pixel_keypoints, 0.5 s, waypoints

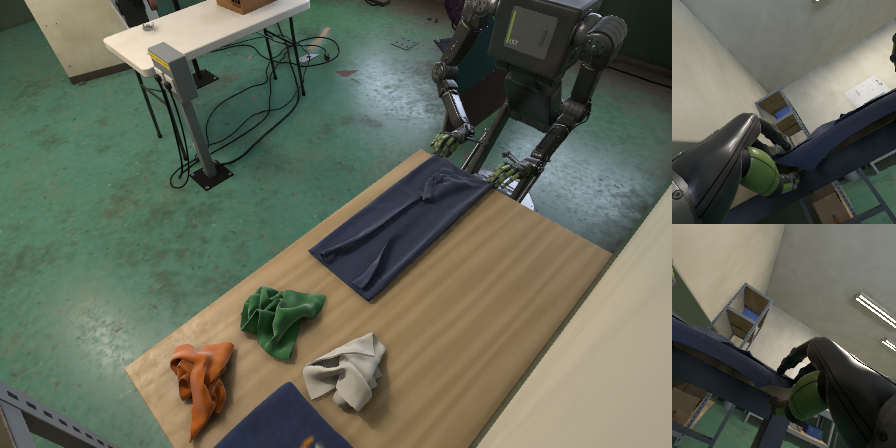R 406 -257 1592, -55 81 -18, -32 -41 -85, 44, tips 15 21 125, 21 68 126, 4 92 125, -12 67 122, -28 90 109. L 556 -143 1482, -75 66 -4, 32 42 85, 43, tips 15 -21 125, 21 -67 126, 4 -91 125, -13 -66 122, -28 -62 109. Base. Camera 1849, -5 -65 -76

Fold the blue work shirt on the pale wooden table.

R619361497605403494603392500t500507500i500487499m500500500r500491500l500500500 L677405497653442493653432501t500491500i500512500m500500500r500512499l501510500 B500500500
